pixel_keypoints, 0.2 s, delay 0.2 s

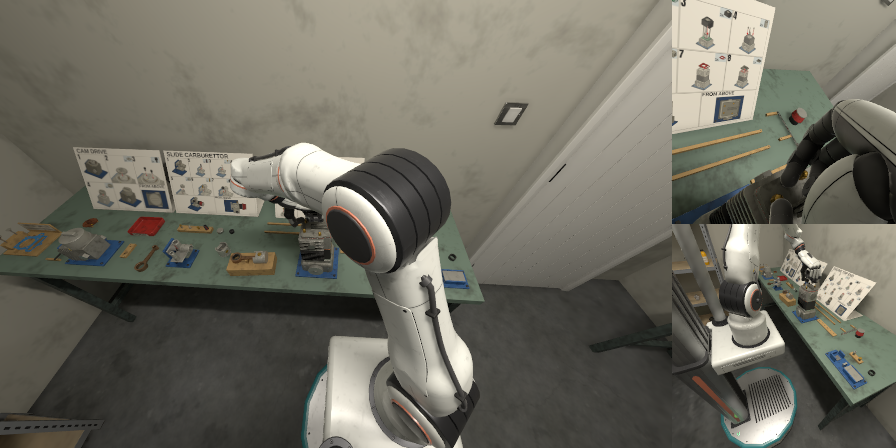R -101 -10 789, 1 66 75, 84 -41 35, 4, tips 24 48 154, 26 86 157, 9 61 102, -13 57 89, -31 56 81. Base. Head 3 49. Camera 1634, 0 -65 -76

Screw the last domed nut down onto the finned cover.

R469450516469495495472492497t500500500i501499500m500500502r499500504l501500503 B500500500
